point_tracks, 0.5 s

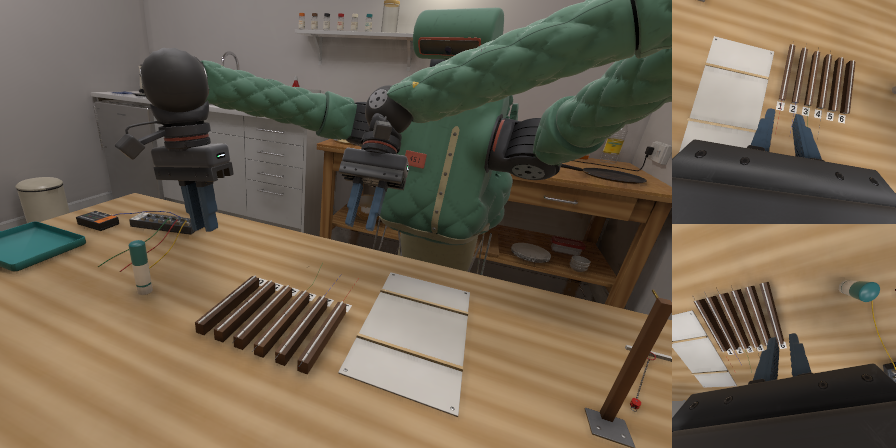R -211 -3 567, 7 94 34, -93 -7 37, 16. L 42 -5 610, -26 95 -14, -92 -20 33, 26. Camera 382, 7 -92 -39
0: (187.8, 145.3, 0.526)
1: (212.3, 222.1, 0.561)
2: (194.5, 220.5, 0.574)
10: (376.7, 155.4, 0.627)
11: (347.2, 217.5, 0.617)
12: (372.5, 222.9, 0.602)

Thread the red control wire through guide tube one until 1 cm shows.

done
